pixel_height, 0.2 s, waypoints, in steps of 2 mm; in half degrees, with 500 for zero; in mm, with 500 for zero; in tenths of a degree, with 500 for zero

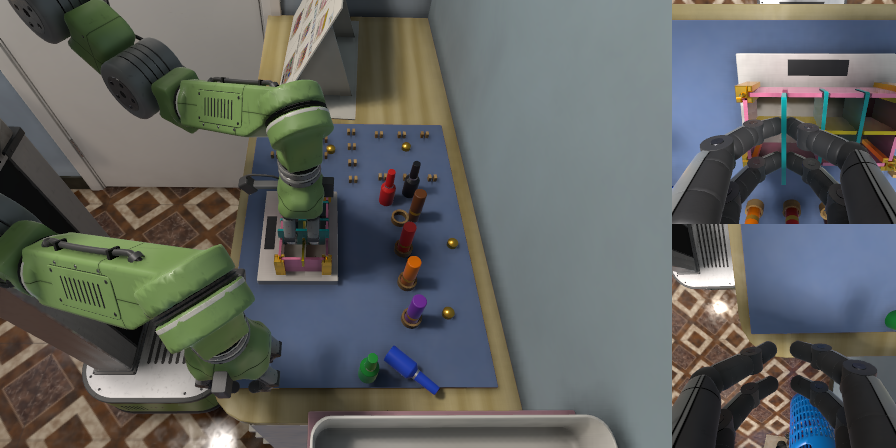R -110 572 138, 0 100 0, 100 0 1, 11, tips 18 -14 147, 18 13 146, -18 14 146, -18 -14 146. L -41 592 380, 0 100 -1, 1 1 100, 0, tips 18 6 146, 18 -7 145, -18 -6 146, -18 7 146. Base. Camera 1570, 2 83 55, 100 -2 0

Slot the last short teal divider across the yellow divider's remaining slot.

R244371499500500500501t500500500i500499500m500500500r500500500 L303233483t500471481i500538472m500540469r500461471 B500500500
